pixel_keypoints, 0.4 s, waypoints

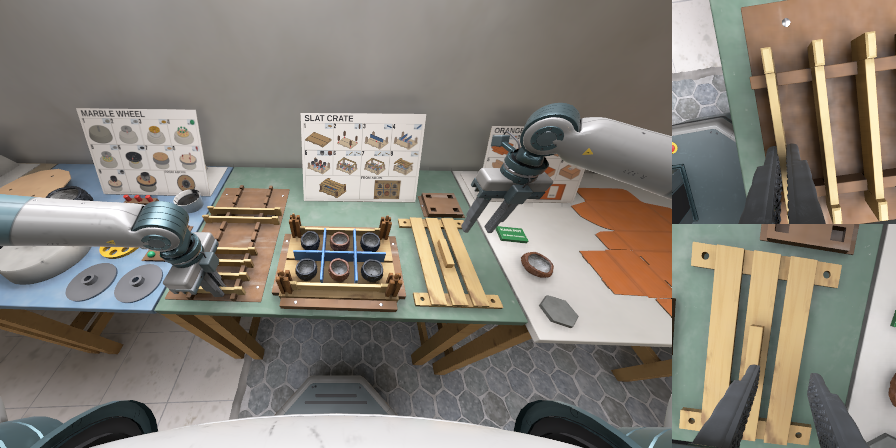R 370 7 583, 0 66 75, 100 2 -2, 50. L -309 174 593, 0 66 75, 3 -75 66, 7. Base. Head 0 49. Camera 582, 0 -66 -75

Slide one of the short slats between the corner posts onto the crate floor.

R666450500627502501654503500 L353546434379581440376591448 B500500500 E498500
